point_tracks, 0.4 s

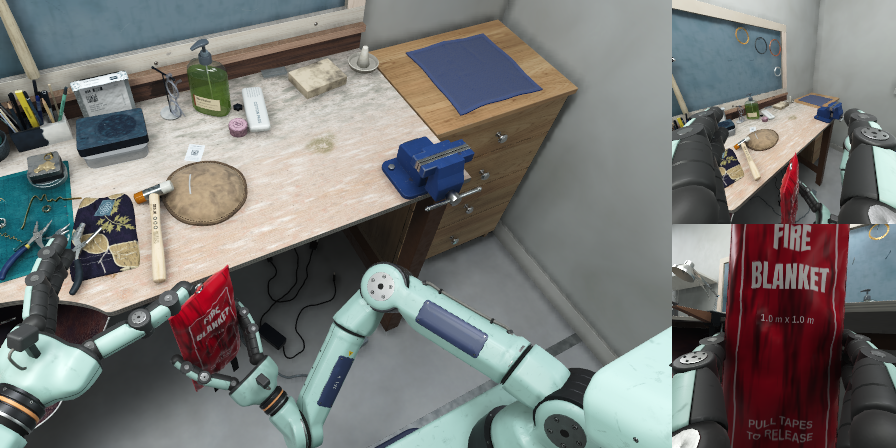R -267 238 1094, -70 -71 1, 62 -60 51, 142, tips 0 -82 180, 15 82 181, -15 83 181. L -287 66 675, 31 -70 64, 95 27 -16, 152, tips 0 92 177, 15 -91 178, -15 -91 178. Camera 1856, 8 -60 -80
0: (248.8, 375.1, 1.093)
1: (180.1, 362.7, 1.053)
2: (236.9, 308.7, 1.136)
3: (0.000, -0.082, 0.180)
4: (0.015, 0.082, 0.181)
5: (-0.015, 0.083, 0.181)
10: (55.9, 351.6, 0.598)
11: (175.1, 292.6, 0.661)
12: (60.1, 254.4, 0.689)
13: (0.000, 0.092, 0.177)
14: (0.015, -0.091, 0.178)
15: (-0.015, -0.091, 0.178)

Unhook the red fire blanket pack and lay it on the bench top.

0: (272.2, 350.9, 1.039)
1: (202.6, 339.3, 1.028)
2: (253.5, 290.0, 1.105)
3: (0.000, -0.059, 0.184)
4: (0.015, 0.060, 0.186)
5: (-0.015, 0.063, 0.185)
10: (56.5, 351.4, 0.597)
11: (175.8, 292.4, 0.661)
12: (60.6, 254.2, 0.689)
